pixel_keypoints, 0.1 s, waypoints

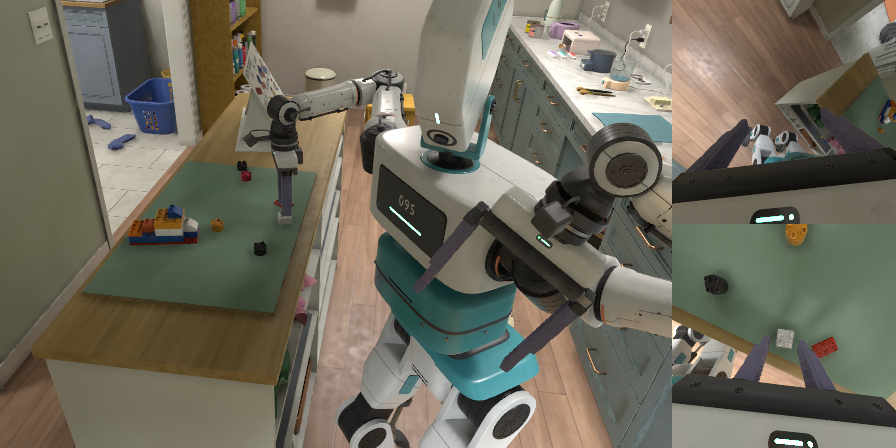R -134 -49 1391, -4 85 53, -23 -52 82, 49. L 162 119 663, -47 71 53, -72 -65 24, 128. Base. Camera 770, 4 -84 -53

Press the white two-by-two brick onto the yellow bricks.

R448409499449481499446461500 L690544500584580502675705499 B499500500
